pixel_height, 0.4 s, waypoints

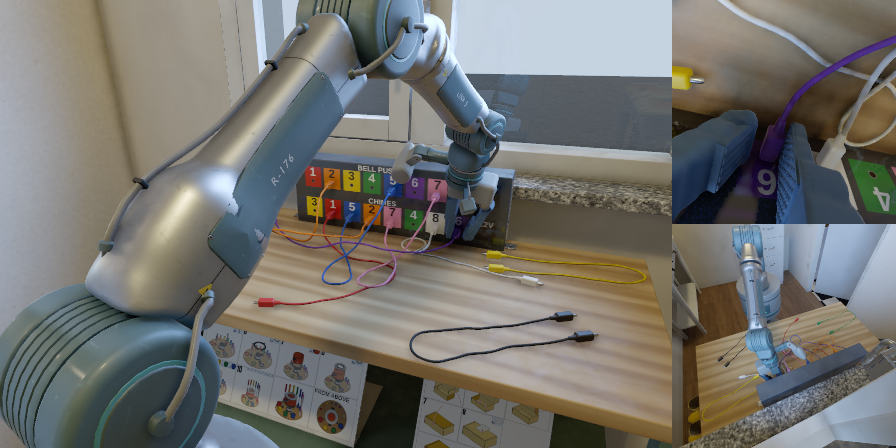R 230 416 896, 0 93 36, -92 -14 36, 21. Base. Camera 460, -1 40 91, 100 3 0

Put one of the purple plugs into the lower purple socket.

R455208095499516502500 B500501500
